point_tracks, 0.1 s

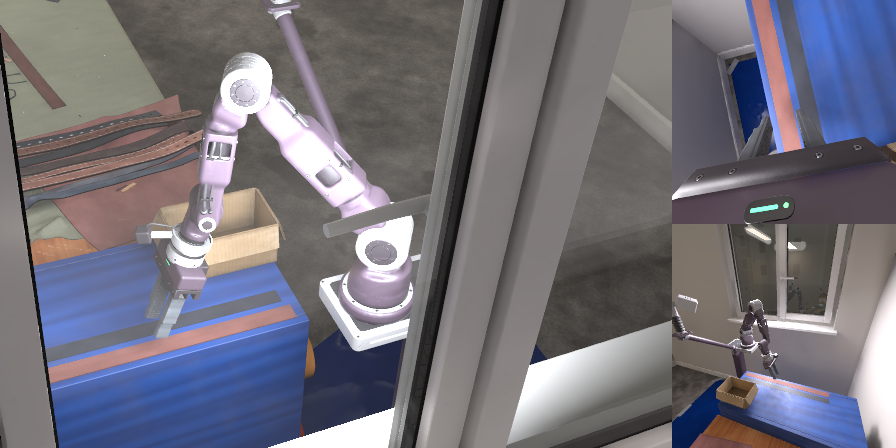R -308 168 1823, -39 79 47, -42 -60 68, 40. Camera 2198, 8 -77 -64
0: (178.7, 266.6, 1.767)
1: (162.1, 332.0, 1.803)
2: (151.6, 308.9, 1.843)

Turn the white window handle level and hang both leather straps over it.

0: (172.7, 281.0, 1.781)
1: (156.3, 345.5, 1.817)
2: (146.0, 322.3, 1.858)
